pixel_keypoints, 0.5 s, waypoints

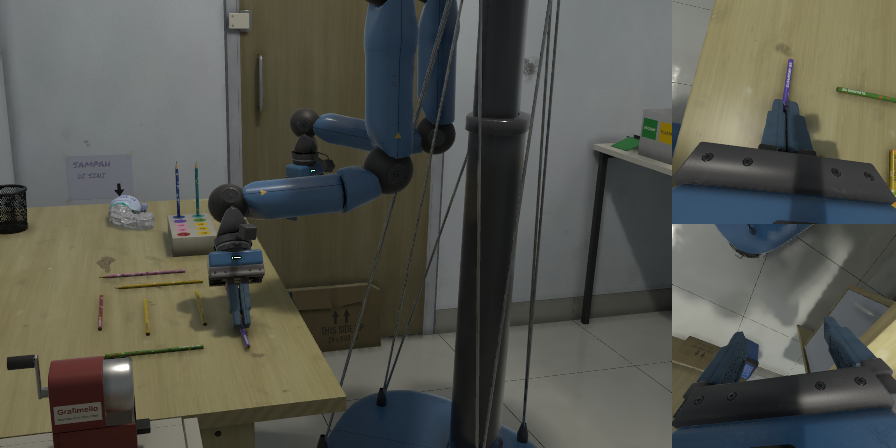R -79 -34 1996, -2 96 29, -60 22 -77, 94. L -165 168 1373, 15 92 -37, -96 6 -26, 6. Base. Camera 576, 1 -96 -28

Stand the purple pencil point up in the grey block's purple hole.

R468410500 L385465546375559583385560583 B500500500
